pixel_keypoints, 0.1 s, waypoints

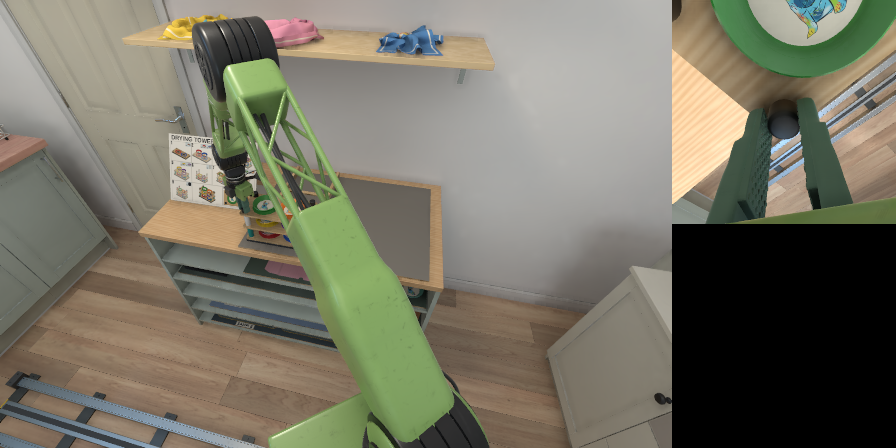R -340 -50 1144, 0 72 70, 74 47 -48, 21. Base. Camera 921, 0 -72 -69

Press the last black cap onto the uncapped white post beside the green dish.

R403443505406478502412483507 B500500500
